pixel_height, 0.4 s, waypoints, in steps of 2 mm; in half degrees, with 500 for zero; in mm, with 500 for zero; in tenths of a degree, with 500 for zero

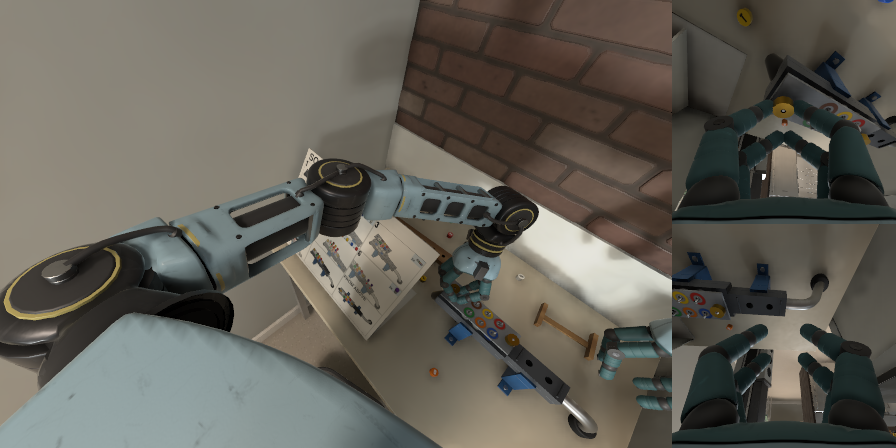R 456 445 34, -25 94 -23, 69 0 -72, 33, tips 19 -24 131, 19 25 131, -19 24 131, -19 -24 131. L 272 524 201, -12 94 -32, 94 0 -34, 16, tips 19 15 131, 19 -17 131, -19 -7 127, -19 6 127. Base. Camera 1497, 0 80 61, 100 0 0

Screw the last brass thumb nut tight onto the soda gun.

R626376526500500499500t500500500i500500500m500500500r500500500 L449287486500615500485t500492497i500512495m500500500r500500500 B500500500
